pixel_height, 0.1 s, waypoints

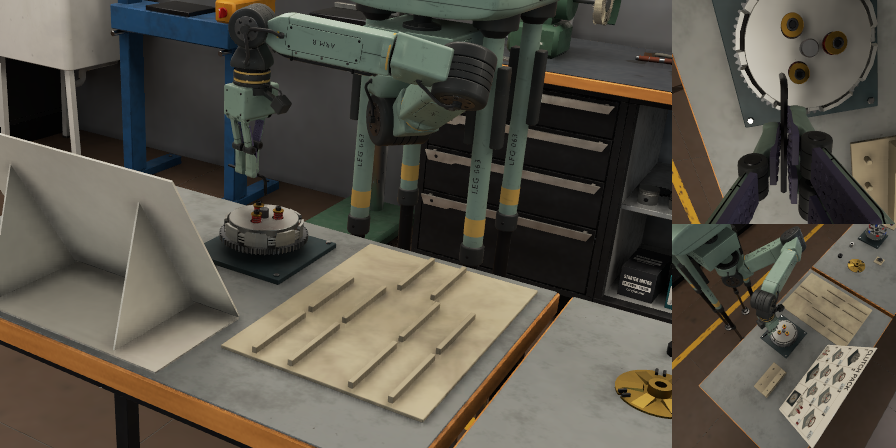R -126 519 1510, -1 100 -1, -65 -1 -76, 4. Base. Camera 655, 2 38 92, 100 -5 0

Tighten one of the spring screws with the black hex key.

R243170128497500503496 B500500500
